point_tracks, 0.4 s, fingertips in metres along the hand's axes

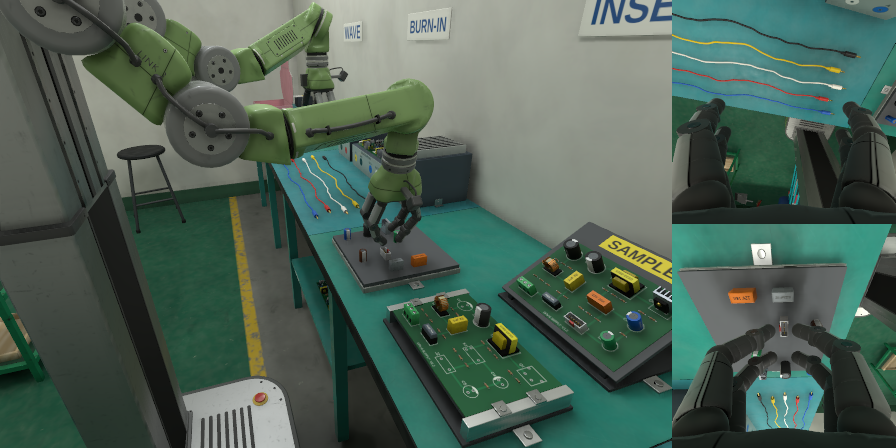R 104 16 742, -3 79 61, -96 15 -25, 18, tips 18 -17 146, 18 17 147, -18 16 146, -18 -17 147. L -46 -286 1057, 2 90 44, 46 38 -80, 126, tips 18 74 147, 18 -74 147, -18 -74 147, -18 74 147. Base. Camera 1227, -3 -90 -44
0: (394.7, 179.2, 0.669)
1: (395.5, 229.6, 0.746)
2: (378.1, 232.6, 0.737)
3 thumb: (0.018, -0.017, 0.146)
4 index: (0.018, 0.017, 0.147)
5 middle: (-0.018, 0.016, 0.146)
6 ring: (-0.018, -0.017, 0.147)
10: (317.0, 77.6, 1.003)
11: (330.3, 127.2, 0.998)
12: (308.6, 118.6, 1.115)
13 thumb: (0.018, 0.074, 0.147)
14 index: (0.018, -0.074, 0.147)
15 middle: (-0.018, -0.074, 0.147)
16 ring: (-0.018, 0.074, 0.147)
base: (0.000, 0.000, 0.000)

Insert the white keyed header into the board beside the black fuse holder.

0: (391.8, 182.1, 0.680)
1: (392.2, 230.0, 0.761)
2: (375.1, 233.0, 0.752)
5 middle: (-0.018, 0.017, 0.147)
10: (317.0, 77.7, 1.004)
11: (330.4, 127.2, 0.998)
12: (308.6, 118.6, 1.115)
